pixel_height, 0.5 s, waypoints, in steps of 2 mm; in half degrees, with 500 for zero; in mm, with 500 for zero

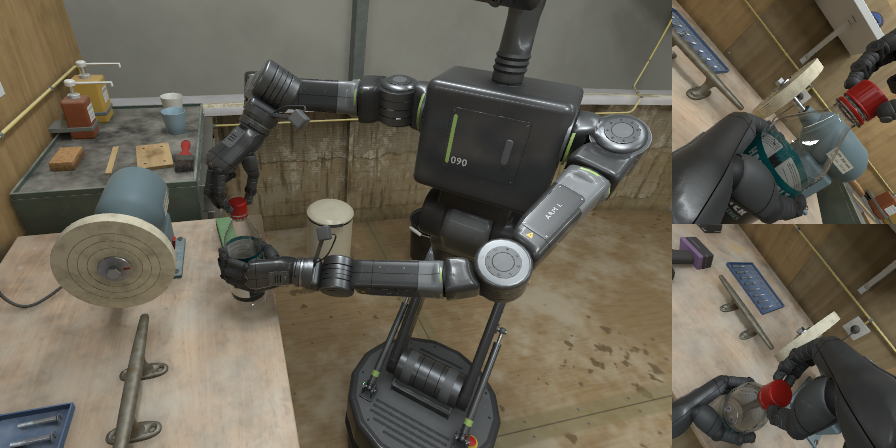R -170 408 662, 0 100 -1, -79 -1 -62, 26, tips 15 24 124, 24 66 125, 7 66 125, -10 43 56, -22 42 51. L -185 531 680, -72 0 69, 69 2 72, 49, tips 15 -10 124, 21 -76 125, 4 -73 125, -13 -74 122, -28 -90 108. Camera 1535, 2 56 83, 100 -4 0

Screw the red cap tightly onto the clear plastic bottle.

R235202563501581499485t504532488i497482494m499487495r500500500l501499500 L235247501500500500485t496480498i500512499m500507497r501506499l500501500
